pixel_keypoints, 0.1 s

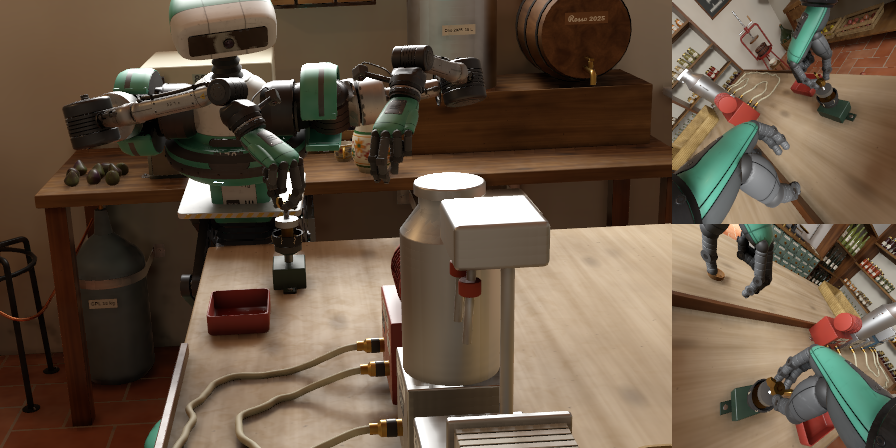R -92 -39 1815, 4 95 31, 80 15 -58, 12, tips 15 31 124, 24 59 126, 6 56 125, -10 41 58, -21 41 52. L 96 -97 1879, 4 96 29, 40 -28 87, 49, tips 15 -15 125, 23 -79 125, 6 -78 125, -10 -40 66, -22 -39 60. Base. Camera 640, -4 -96 -29

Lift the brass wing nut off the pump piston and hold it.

R442354499442450497450452501t502508498i498491497m500497498r499501499l500500500 L549325500557413502543427499t500500500i500499500m500500500r499500500l500500500 B500500500
